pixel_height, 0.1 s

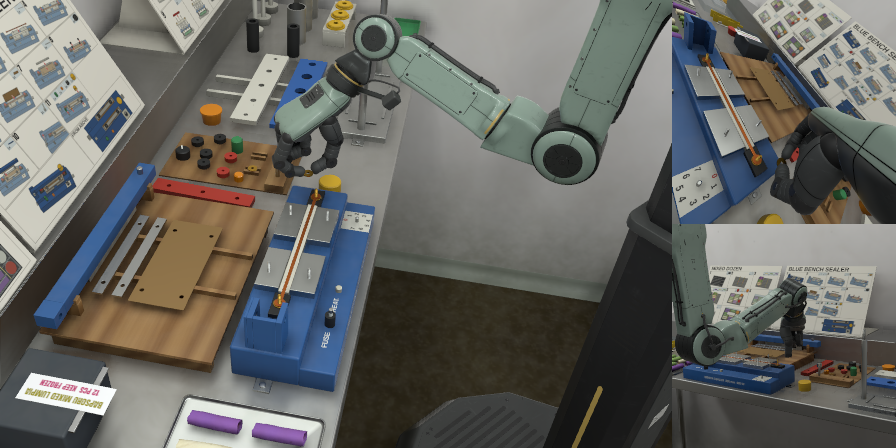R -20 761 1028, 0 100 0, -94 0 -33, 3, tips 23 38 129, 24 68 131, 8 54 78, -13 51 69. Base. Camera 855, 3 65 76, 100 -4 0

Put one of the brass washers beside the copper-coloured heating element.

R312181095499500500497t500504497i501496498m500500500r500500500 B500500500
